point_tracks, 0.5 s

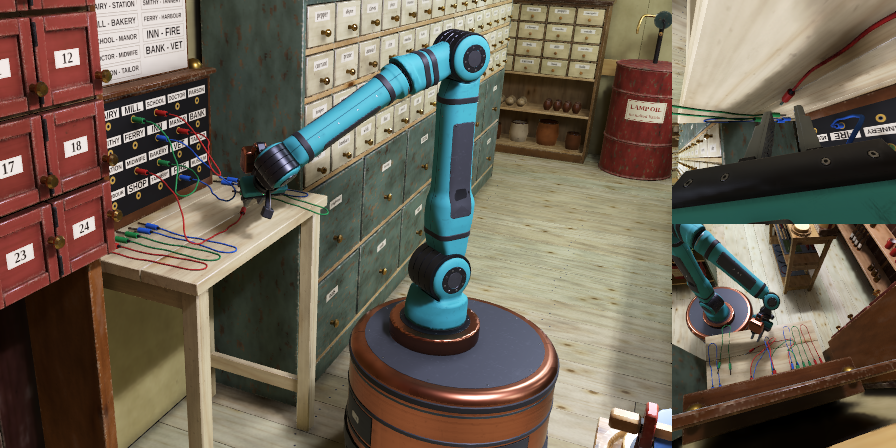R -215 -62 1841, -35 33 87, -90 14 -42, 27. Camera 678, 4 -93 -36
0: (264.3, 181.5, 1.736)
1: (260.4, 198.1, 1.850)
2: (243.3, 200.4, 1.831)

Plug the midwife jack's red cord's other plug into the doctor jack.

0: (257.5, 187.3, 1.752)
1: (254.5, 203.5, 1.867)
2: (237.4, 205.5, 1.848)
